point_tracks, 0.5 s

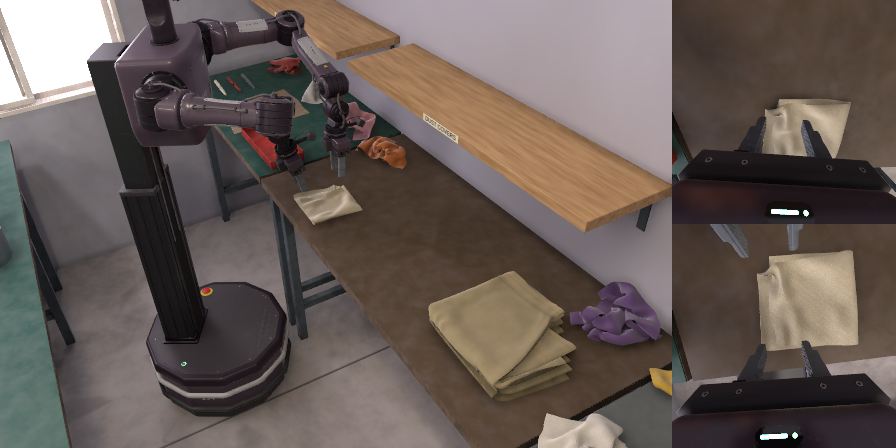R -114 -130 2037, 27 72 64, 40 52 -75, 50. L 6 -178 2080, 3 85 52, 40 47 -79, 50. Base. Camera 1176, -7 -80 -59
0: (287.3, 152.6, 1.960)
1: (295.3, 177.0, 2.063)
2: (303.2, 187.5, 2.011)
10: (335.7, 134.2, 2.018)
11: (341.4, 172.7, 2.053)
12: (332.7, 164.1, 2.108)
base: (0.000, 0.000, 0.000)

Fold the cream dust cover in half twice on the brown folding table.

0: (287.1, 153.2, 1.960)
1: (295.1, 177.7, 2.063)
2: (303.0, 188.1, 2.011)
10: (335.8, 134.6, 2.015)
11: (341.4, 173.1, 2.050)
12: (332.7, 164.5, 2.106)
